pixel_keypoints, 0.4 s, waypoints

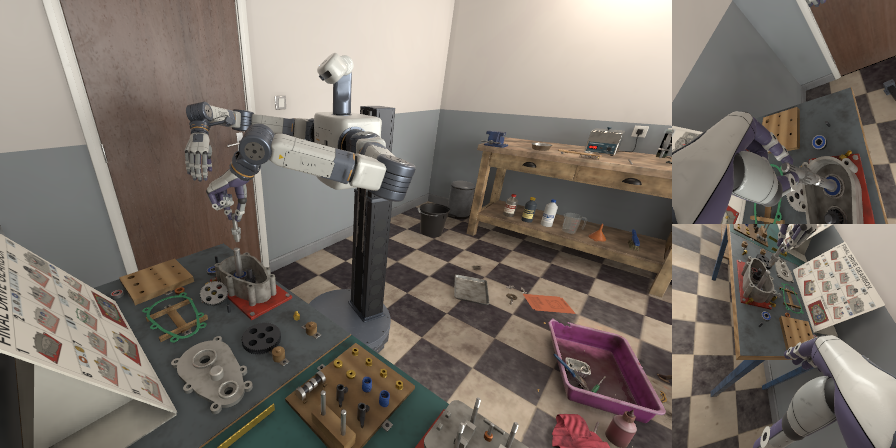R -467 -185 1143, -1 91 42, 16 41 -90, 96, tips 15 -12 123, 21 106 124, 4 106 125, -13 107 122, -28 104 102. L -268 -21 821, -2 91 42, 93 16 -31, 2, tips 15 -33 124, 17 -56 126, 7 -45 63, -10 -43 56, -22 -42 51. Base. Camera 1379, 1 -91 -41

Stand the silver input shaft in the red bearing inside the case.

R365372500t500500500i500500500r500500500l500500500 L408448440416518445411516442t501492498i501509497m500500500r500500500l501500500 B500500500
